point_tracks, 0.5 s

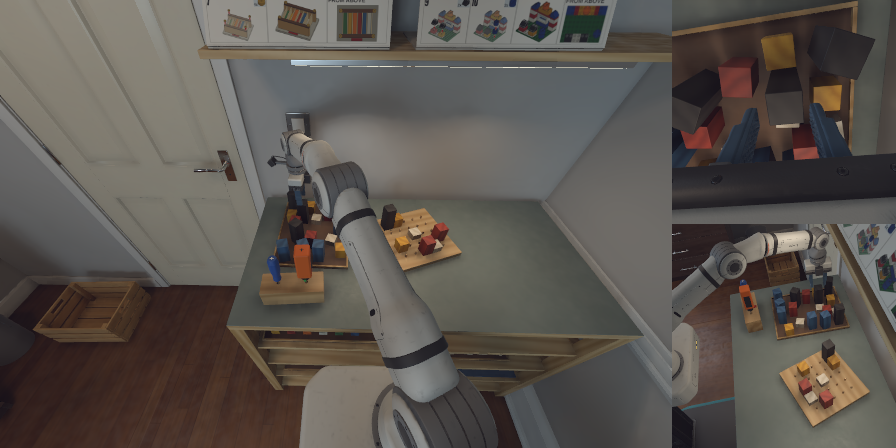R -132 -101 959, 0 69 72, 10 -72 69, 47. Base. Camera 755, 0 -69 -72
0: (296.5, 169.3, 0.873)
1: (298.3, 202.1, 0.936)
2: (301.7, 190.7, 0.982)
base: (0.000, 0.000, 0.000)

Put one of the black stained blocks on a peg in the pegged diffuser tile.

0: (297.3, 175.6, 0.893)
1: (299.1, 207.2, 0.957)
2: (302.3, 195.8, 1.003)
